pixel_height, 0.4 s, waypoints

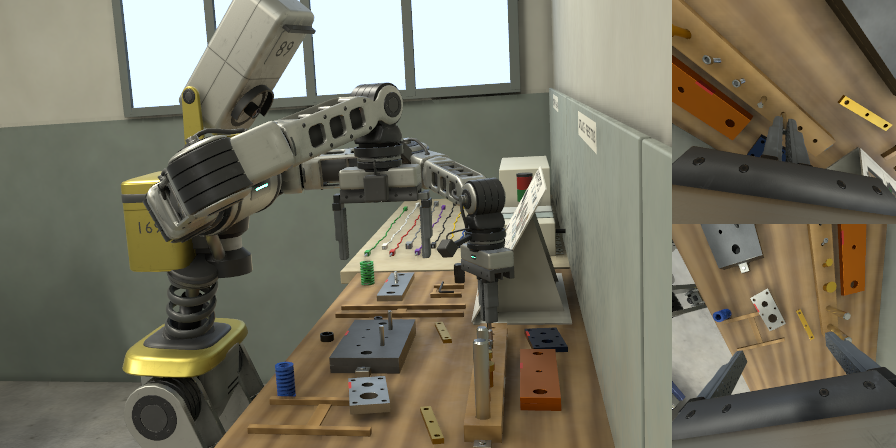R 54 239 1200, 0 100 0, 97 0 -23, 110. L 240 413 1430, 1 100 0, -29 0 96, 7. Base. Camera 485, -1 16 99, 100 7 0

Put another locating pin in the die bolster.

R384249246 L411286128500556501493 B500500500
